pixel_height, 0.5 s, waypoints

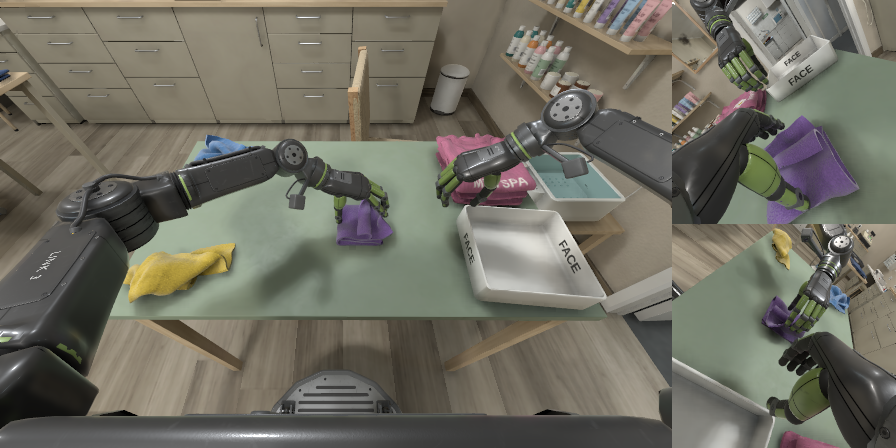R 275 416 388, 0 100 0, -100 0 9, 46, tips 15 16 124, 21 78 125, 4 78 125, -13 78 122, -28 80 110. L 61 478 399, 30 96 -1, -96 30 1, 96, tips 15 10 123, 21 -103 125, 4 -102 126, -13 -103 122, -28 -101 104. Base. Head 0 52. Camera 520, 0 79 61, 100 0 0

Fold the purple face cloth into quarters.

R459200105500501499499t500500500i500499500m500500500r500500500l500500500 L362214045500500500500t500502500i500497499m500496500r500496500l499498499 B500500500
